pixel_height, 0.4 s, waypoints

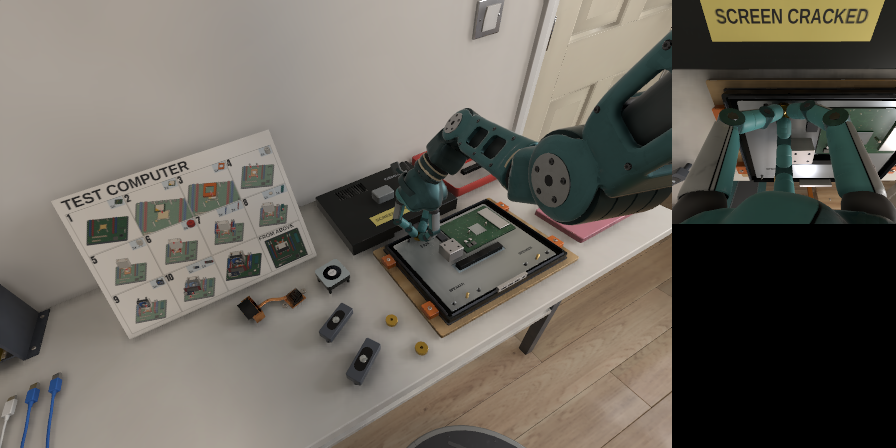R 118 515 516, 0 100 0, 100 0 -7, 7, tips 0 -11 150, 11 7 150, -11 6 151. Base. Camera 559, -9 67 74, 99 13 0

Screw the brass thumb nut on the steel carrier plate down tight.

R418232041499538500507t500519488i473484479m528484477 B500500500
